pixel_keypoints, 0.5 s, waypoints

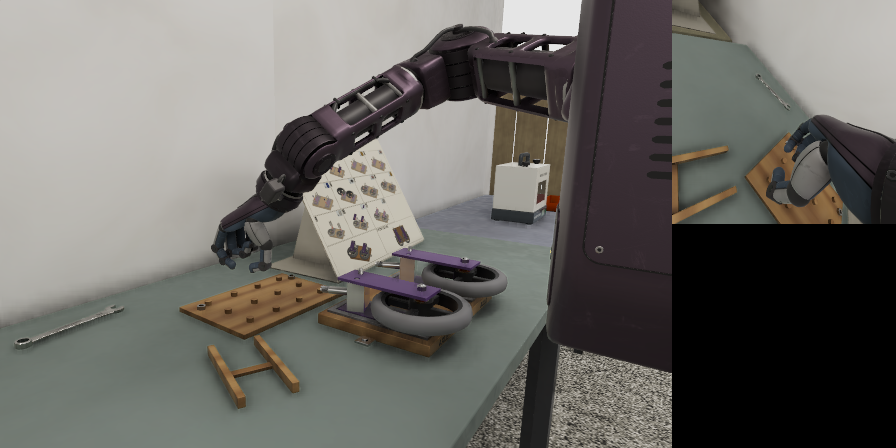R -131 68 659, -1 98 21, -91 -10 40, 13, tips 14 21 90, 14 58 91, 6 36 62, -9 34 55, -18 32 50. Base. Camera 307, 1 -98 -21

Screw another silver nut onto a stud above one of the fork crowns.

R360491652376598657353598635t500500500i500500500m500500500r500500500l500500500 B500500500
